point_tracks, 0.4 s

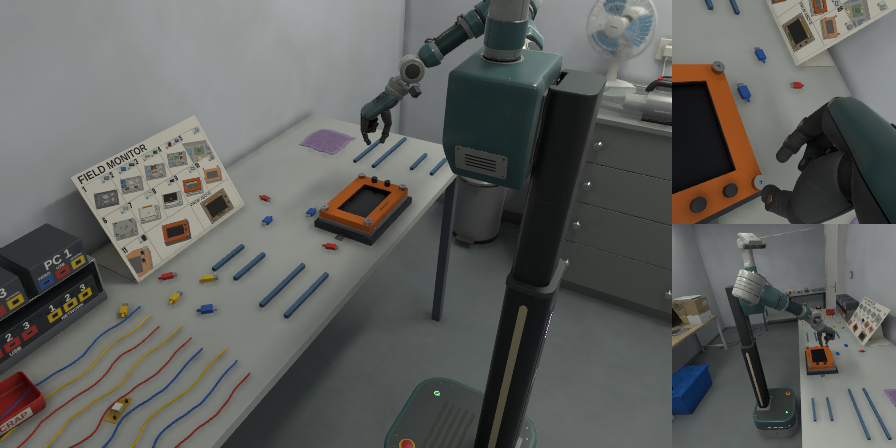R 114 -244 1624, 3 83 56, -98 13 -13, 13, tips 15 27 124, 16 66 125, 6 44 74, -10 41 66, -21 39 59. Base. Camera 1715, -2 -82 -57
0: (374.5, 99.4, 1.557)
1: (379.7, 138.2, 1.626)
2: (368.6, 139.4, 1.622)
3: (0.015, 0.027, 0.124)
4: (0.016, 0.066, 0.125)
5: (0.006, 0.044, 0.074)
6: (-0.010, 0.041, 0.066)
7: (-0.021, 0.039, 0.059)
base: (0.000, 0.000, 0.000)

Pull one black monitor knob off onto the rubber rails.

0: (374.6, 121.4, 1.594)
1: (379.6, 157.9, 1.666)
2: (368.4, 159.8, 1.658)
3: (0.015, 0.025, 0.124)
4: (0.015, 0.068, 0.125)
5: (0.007, 0.044, 0.075)
7: (-0.021, 0.039, 0.060)
